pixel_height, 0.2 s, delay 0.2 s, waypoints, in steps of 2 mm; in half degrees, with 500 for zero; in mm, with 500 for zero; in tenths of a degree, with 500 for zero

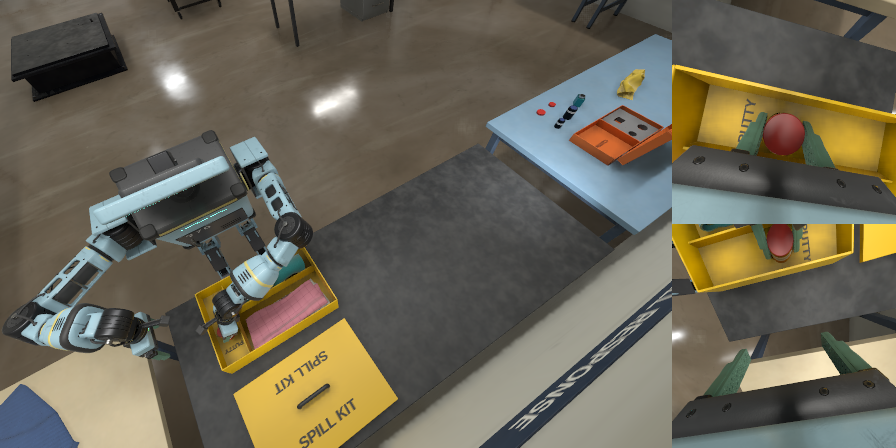R -603 956 190, 0 100 1, 53 1 -85, 99. L -467 1099 244, -36 91 -21, -51 0 86, 47. Base. Camera 1973, -5 85 53, 100 6 0

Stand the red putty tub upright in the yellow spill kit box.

R160340508500500500500 L223332434500499500490 B500500500
